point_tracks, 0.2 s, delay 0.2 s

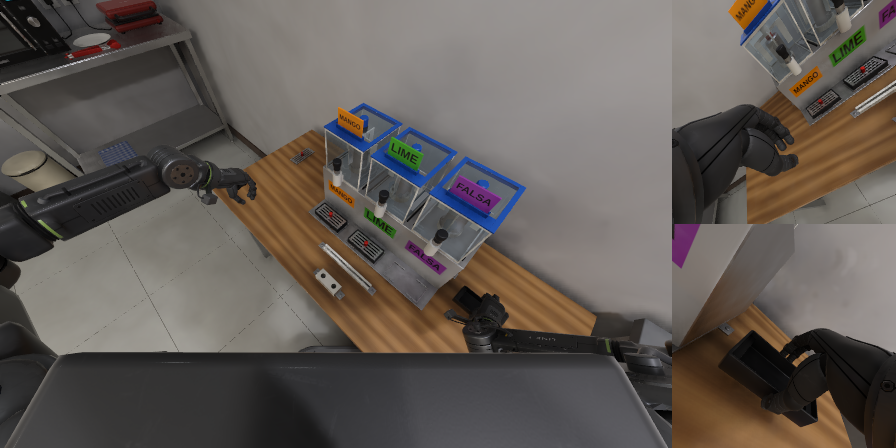R 426 250 678, 24 36 90, 69 -71 10, 55, tips 13 4 104, 20 72 105, 5 72 105, -9 35 48, -18 35 43. L -248 -72 632, 0 54 84, -65 64 -42, 13, tips 13 -27 104, 20 -52 105, 5 -52 105, -8 -34 55, -18 -32 50. Base. Head 0 57. Camera 762, 0 -54 -84
0: (493.9, 306.0, 0.570)
1: (470.3, 316.7, 0.675)
2: (486.3, 297.7, 0.682)
3: (0.013, 0.004, 0.104)
4: (0.020, 0.072, 0.105)
5: (0.005, 0.072, 0.105)
6: (-0.009, 0.035, 0.048)
7: (-0.018, 0.035, 0.043)
10: (228.6, 164.2, 0.531)
11: (240.7, 200.7, 0.625)
12: (250.2, 193.7, 0.639)
13: (0.013, -0.027, 0.104)
14: (0.020, -0.052, 0.105)
15: (0.005, -0.052, 0.105)
16: (-0.008, -0.034, 0.055)
17: (-0.018, -0.032, 0.050)
base: (0.000, 0.000, 0.000)
head: (0.002, 0.999)

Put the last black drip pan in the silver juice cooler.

0: (481.6, 314.8, 0.555)
1: (462.1, 322.0, 0.661)
2: (475.4, 306.0, 0.666)
3: (0.013, 0.017, 0.104)
4: (0.020, 0.067, 0.105)
5: (0.005, 0.065, 0.104)
6: (-0.008, 0.035, 0.048)
7: (-0.018, 0.034, 0.043)
10: (228.4, 164.4, 0.531)
11: (240.6, 200.8, 0.625)
12: (250.1, 193.8, 0.638)
13: (0.013, -0.027, 0.105)
14: (0.020, -0.051, 0.105)
15: (0.005, -0.051, 0.105)
16: (-0.009, -0.034, 0.055)
